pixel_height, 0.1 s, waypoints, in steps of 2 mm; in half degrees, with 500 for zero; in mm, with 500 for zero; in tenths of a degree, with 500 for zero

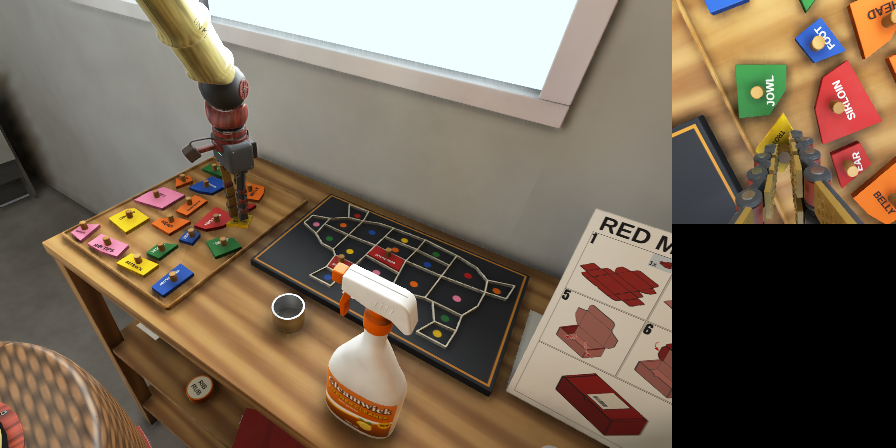R -185 522 684, 1 100 1, -59 0 81, 10. Base. Camera 1450, 4 63 78, 100 -6 0

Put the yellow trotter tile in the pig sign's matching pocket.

R245208471499499500490 B499500500
